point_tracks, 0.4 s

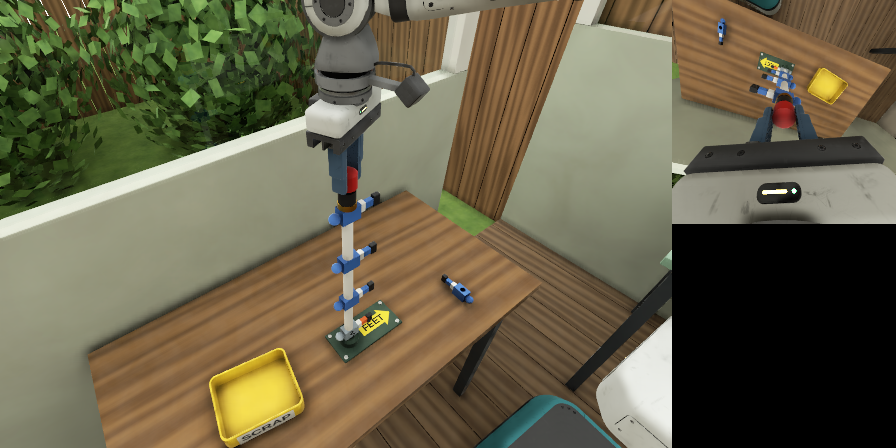R 15 -67 506, 4 73 68, -51 60 -62, 31. Camera 751, -3 -73 -68
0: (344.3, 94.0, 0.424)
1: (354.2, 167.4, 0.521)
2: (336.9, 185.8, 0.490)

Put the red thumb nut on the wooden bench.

0: (344.4, 93.5, 0.423)
1: (345.2, 171.7, 0.513)
2: (346.2, 180.2, 0.498)
